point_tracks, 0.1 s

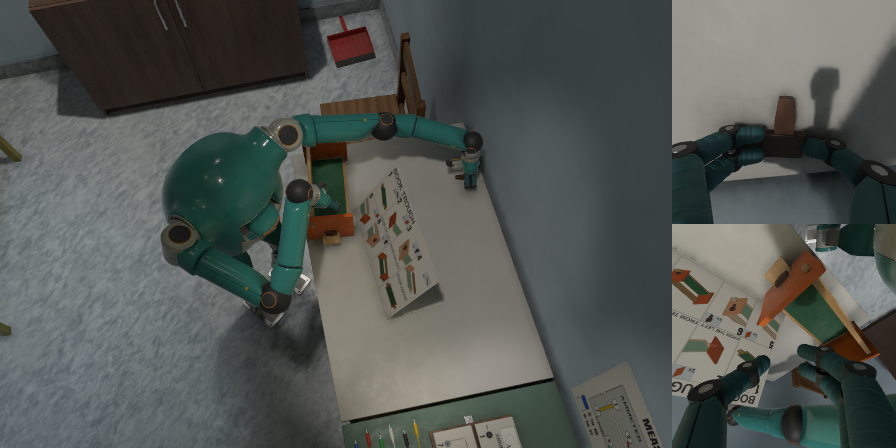R -22 -76 1741, 33 4 94, -79 -54 30, 29, tips 0 -24 145, 12 22 146, -12 23 147. L 487 -171 2073, 16 42 89, 0 -90 43, 34, tips 0 25 130, 12 -26 130, -12 -26 131. Base. Camera 1827, -6 -43 -90
0: (313.8, 194.9, 1.628)
1: (334.2, 202.6, 1.734)
2: (321.8, 194.2, 1.748)
3: (0.000, -0.024, 0.145)
4: (0.012, 0.022, 0.146)
5: (-0.012, 0.023, 0.147)
10: (469.1, 159.4, 1.966)
11: (466.6, 170.1, 2.084)
12: (468.0, 182.9, 2.061)
13: (0.000, 0.025, 0.130)
14: (0.012, -0.026, 0.130)
15: (-0.012, -0.026, 0.131)
base: (0.000, 0.000, 0.000)

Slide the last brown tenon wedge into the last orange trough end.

4: (0.012, 0.023, 0.146)
10: (469.8, 156.9, 1.951)
11: (467.5, 169.6, 2.067)
12: (468.5, 179.0, 2.050)
13: (0.000, 0.011, 0.123)
14: (0.012, -0.015, 0.126)
15: (-0.012, -0.015, 0.126)
